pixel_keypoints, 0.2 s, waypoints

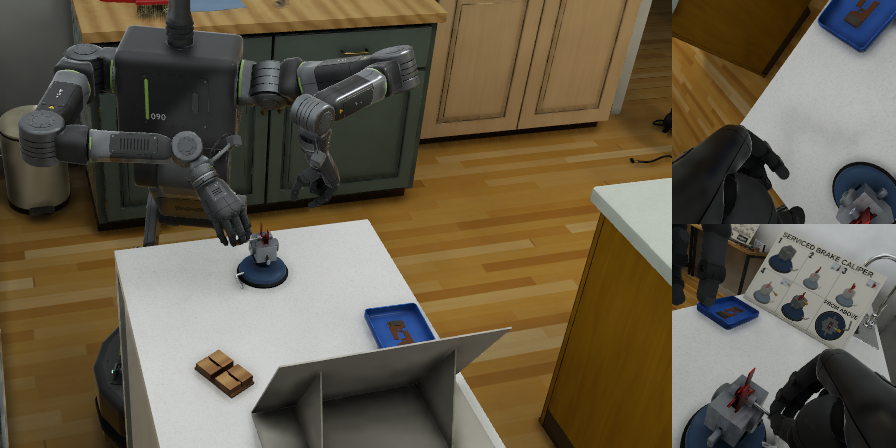R -203 25 2078, 28 80 53, 50 35 -79, 0, tips 14 41 123, 21 52 124, 4 53 124, -12 50 122, -28 52 110. L -69 -53 2077, -56 63 54, -82 -33 -46, 18, tips 15 -24 124, 15 -70 126, 7 -44 74, -10 -40 66, -21 -39 59. Base. Camera 1339, 8 -81 -57

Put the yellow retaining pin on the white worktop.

R387450500405514500409519500t501503499i500499499m500500500r500500500l500500500 L498408500461459501474466499t500500500i499500500m500500499r500500500l500500500
